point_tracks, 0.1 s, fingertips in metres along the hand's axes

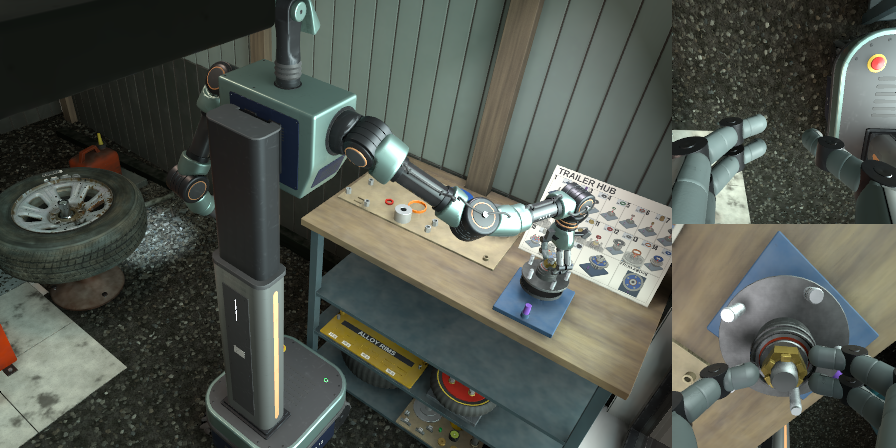R 618 119 1601, -7 78 62, 16 62 -77, 36, tips 0 -27 129, 12 26 131, -12 26 131. L -398 162 2078, -17 74 66, 72 54 -43, 30, tips 0 24 145, 12 -23 147, -12 -23 147. Base. Camera 2028, 6 -78 -62
0: (561.3, 232.1, 1.527)
1: (543.7, 257.6, 1.623)
2: (552.5, 270.8, 1.579)
3 thumb: (0.000, -0.027, 0.129)
4 index: (0.012, 0.026, 0.131)
5 middle: (-0.012, 0.026, 0.131)
10: (230.6, 243.5, 1.999)
11: (233.5, 270.0, 2.068)
12: (225.1, 262.4, 2.089)
13 thumb: (0.000, 0.024, 0.145)
14 index: (0.012, -0.023, 0.147)
15 middle: (-0.012, -0.023, 0.147)
base: (0.000, 0.000, 0.000)

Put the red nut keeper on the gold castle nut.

0: (561.9, 228.3, 1.519)
1: (544.1, 254.2, 1.615)
2: (553.1, 267.3, 1.571)
4 index: (0.012, 0.027, 0.131)
10: (230.5, 243.5, 2.000)
11: (233.5, 270.0, 2.068)
12: (225.0, 262.4, 2.089)
13 thumb: (0.000, 0.024, 0.146)
